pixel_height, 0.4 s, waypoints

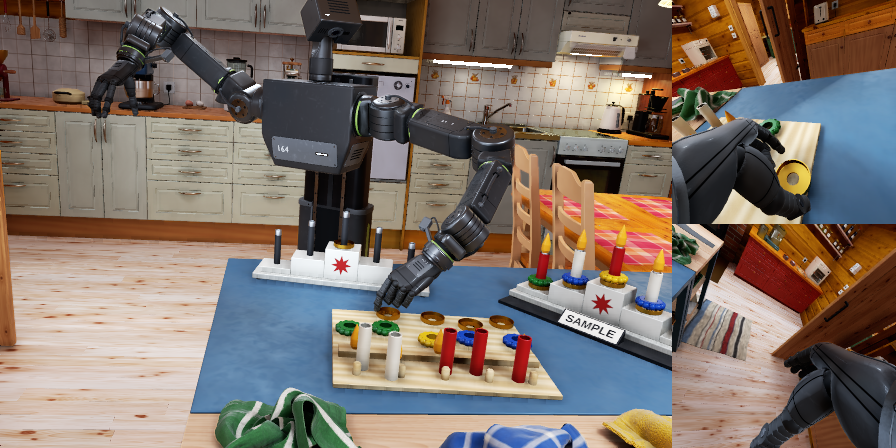R -481 144 1354, 0 100 0, -42 0 -91, 81, tips 13 -10 103, 18 89 104, 3 90 105, -11 90 102, -24 88 86. L 135 443 1065, -27 91 30, 74 0 67, 38, tips 13 -5 104, 12 -73 105, 5 -37 62, -8 -34 55, -18 -33 50. Base. Camera 480, 2 26 96, 100 -7 0

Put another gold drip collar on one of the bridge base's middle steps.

R118112336 L389311018500500500501t500500500i500500500m500500500r500500500l500500500 B500500500
